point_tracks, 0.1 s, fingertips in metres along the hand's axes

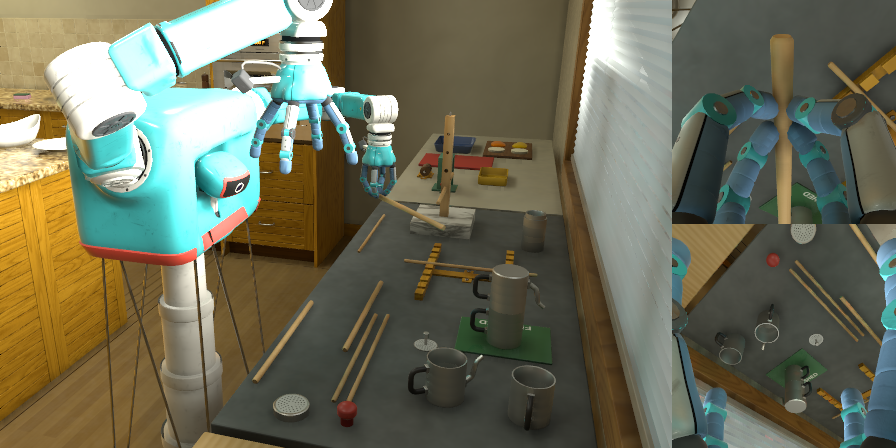R -48 -100 896, 0 94 33, 27 -32 91, 126, tips 0 -73 123, 72 0 123, 0 72 123, -72 0 123. L 108 -80 1616, -1 94 33, 33 -31 89, 10, tips 0 11 122, 13 0 122, 0 -13 122, -12 0 122. Base. Camera 664, 0 -94 -33
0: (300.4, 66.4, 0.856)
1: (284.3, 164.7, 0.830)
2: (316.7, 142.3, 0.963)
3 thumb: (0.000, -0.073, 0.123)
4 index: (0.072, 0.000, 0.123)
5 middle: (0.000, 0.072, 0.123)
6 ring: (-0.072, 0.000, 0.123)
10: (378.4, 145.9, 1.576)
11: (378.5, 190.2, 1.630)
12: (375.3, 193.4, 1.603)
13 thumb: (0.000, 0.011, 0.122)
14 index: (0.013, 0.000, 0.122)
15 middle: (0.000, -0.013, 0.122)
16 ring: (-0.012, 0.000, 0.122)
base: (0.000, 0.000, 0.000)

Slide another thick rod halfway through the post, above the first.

0: (299.7, 66.3, 0.857)
1: (283.7, 164.6, 0.830)
2: (316.1, 142.3, 0.963)
10: (372.4, 142.9, 1.625)
11: (371.5, 186.3, 1.675)
12: (370.1, 188.5, 1.656)
13 thumb: (0.000, -0.012, 0.106)
14 index: (-0.020, 0.001, 0.096)
15 middle: (0.001, 0.019, 0.098)
16 ring: (0.019, 0.001, 0.096)
